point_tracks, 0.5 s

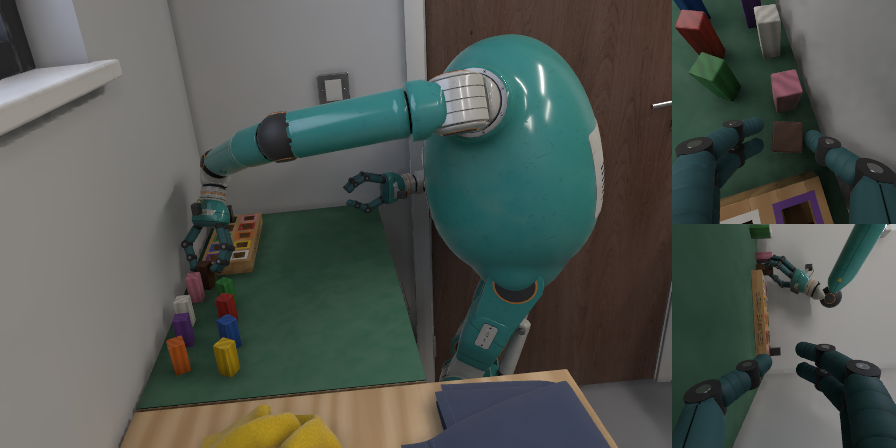R 42 -77 1451, -95 19 -25, -8 -91 -41, 23, tips 0 -20 146, 12 19 147, -12 20 147. L -296 92 1229, -8 99 -13, -96 -4 28, 40, tips 0 29 145, 12 -28 147, -12 -28 147. Base. Camera 1415, -10 -91 -41
0: (391.9, 186.3, 1.481)
1: (351.0, 201.6, 1.460)
2: (350.0, 186.7, 1.442)
3: (0.000, -0.020, 0.146)
4: (0.012, 0.019, 0.147)
5: (-0.012, 0.020, 0.147)
10: (210.3, 211.5, 1.244)
11: (193.0, 262.9, 1.238)
12: (216.4, 264.5, 1.221)
13: (0.000, 0.029, 0.145)
14: (0.012, -0.028, 0.147)
15: (-0.012, -0.028, 0.147)
base: (0.000, 0.000, 0.000)

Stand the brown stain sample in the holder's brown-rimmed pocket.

0: (392.0, 186.4, 1.481)
1: (351.1, 201.7, 1.460)
2: (350.1, 186.8, 1.442)
3: (0.000, -0.021, 0.146)
4: (0.012, 0.020, 0.147)
10: (209.7, 211.4, 1.245)
11: (195.2, 263.0, 1.236)
12: (212.9, 264.2, 1.224)
13: (0.000, 0.021, 0.145)
14: (0.012, -0.020, 0.147)
15: (-0.012, -0.020, 0.147)
